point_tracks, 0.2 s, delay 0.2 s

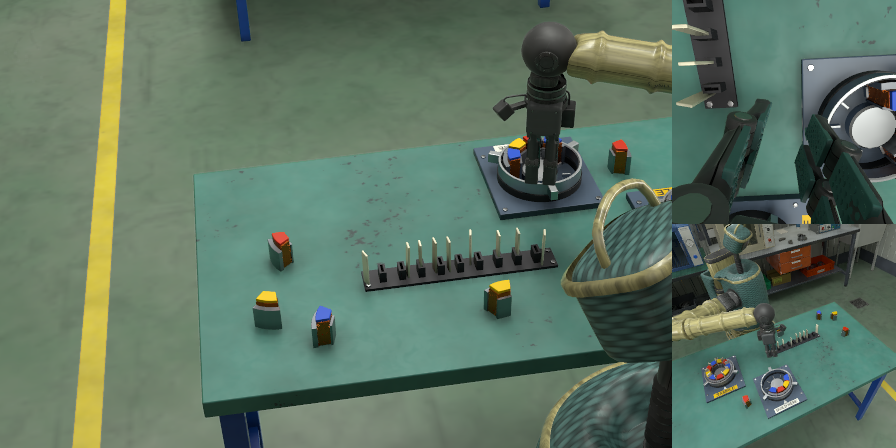R 354 -98 1895, 6 78 62, 21 -62 76, 35. Base. Camera 1234, -6 -79 -61
0: (544.3, 107.2, 1.820)
1: (539.3, 175.4, 1.874)
2: (541.6, 157.0, 1.916)
base: (0.000, 0.000, 0.000)

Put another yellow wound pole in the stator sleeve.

0: (530.1, 146.1, 1.745)
1: (529.2, 216.5, 1.797)
2: (523.5, 196.6, 1.840)
